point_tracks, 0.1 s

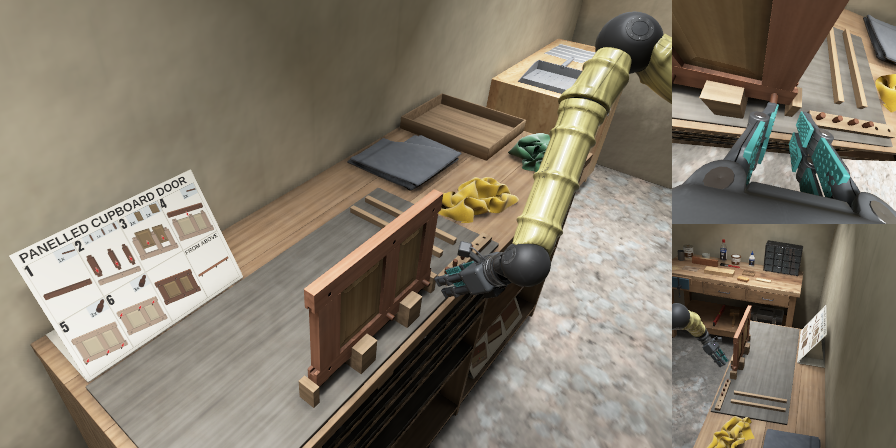R 261 131 1163, -40 25 88, 76 -45 47, 28. Base. Camera 918, 0 -79 -61
0: (485.4, 272.2, 1.057)
1: (443.5, 286.3, 1.152)
2: (457.3, 275.7, 1.174)
base: (0.000, 0.000, 0.000)

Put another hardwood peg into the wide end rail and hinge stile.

0: (484.4, 254.4, 1.086)
1: (448.1, 276.8, 1.178)
2: (461.3, 266.6, 1.201)
